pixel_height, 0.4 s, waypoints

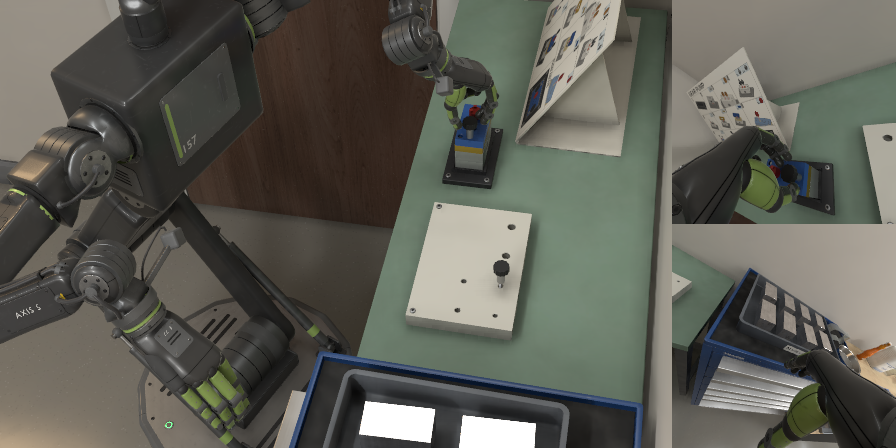R -279 1099 705, 0 100 0, 82 0 -57, 96, tips 15 -12 123, 21 106 124, 4 106 125, -13 107 122, -28 104 102. L 121 1167 1268, -1 100 -1, -94 -1 -35, 30, tips 15 -24 125, 24 -69 126, 6 -69 126, -10 -40 66, -21 -39 59. Base. Camera 1302, -7 74 66, 100 10 0

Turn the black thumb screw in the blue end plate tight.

R206387203500500500500t500500500 L470119133502423501474t500489498i499510498m500508498r500500500l500500500 B500500500
